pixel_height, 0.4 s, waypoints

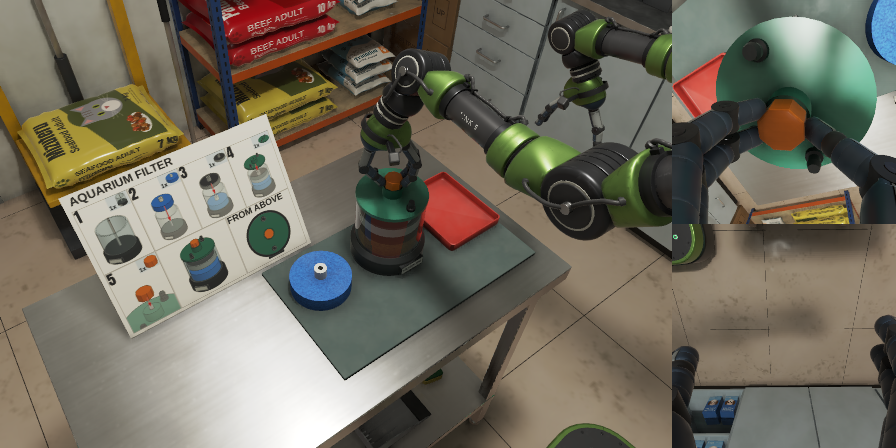R 544 828 1042, 0 100 0, -65 0 76, 126, tips 0 -75 146, 12 74 147, -12 74 147. L 111 748 802, 18 98 1, -98 18 -4, 27, tips 0 22 144, 12 -22 146, -12 -22 146. Base. Camera 966, 0 74 67, 100 0 0

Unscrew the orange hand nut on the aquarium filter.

R568132138 L392177218498386500486t500483494i500514495m500515495 B500500500
